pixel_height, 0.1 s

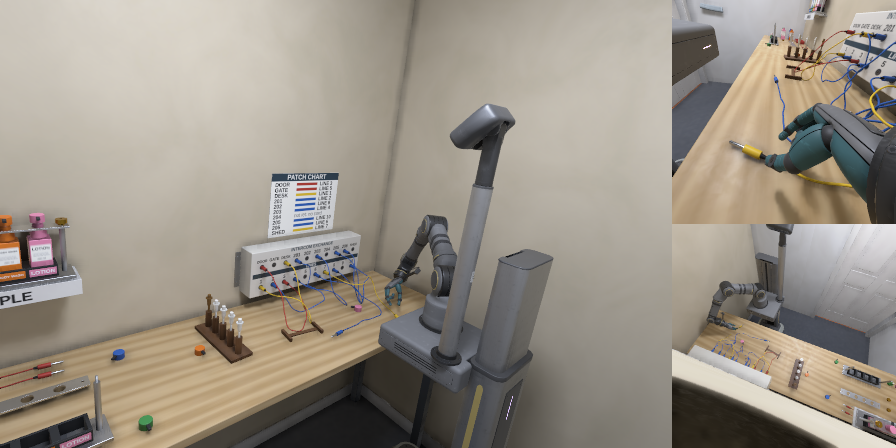R 334 727 1484, 18 82 -55, -95 0 -30, 16, tips 12 20 105, 13 59 105, 6 37 62. Base. Camera 777, 3 26 96, 99 -11 0

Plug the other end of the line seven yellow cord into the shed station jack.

R394304045500500500499t500500500i500500500m500499500
